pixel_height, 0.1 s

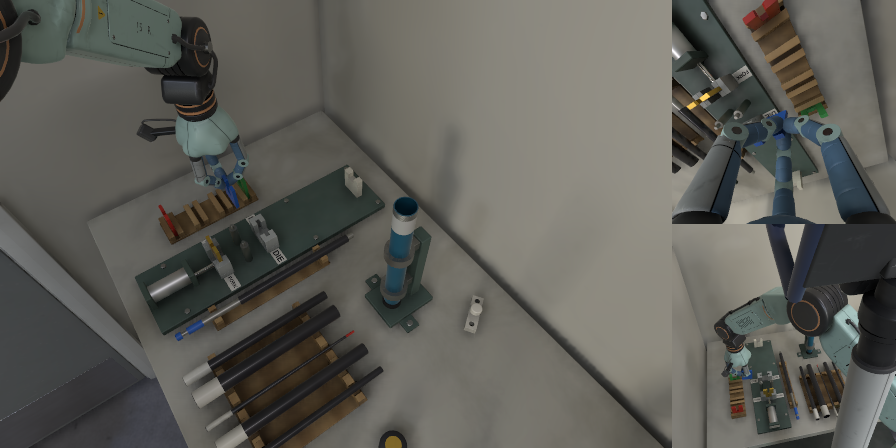R -212 601 532, 3 100 -3, 42 2 91, 1, tips 0 -9 146, 5 4 145, -9 5 145. Camera 694, -2 81 58, 100 3 0

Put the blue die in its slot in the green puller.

R239190094496500497499t500513493i489493492m514488490
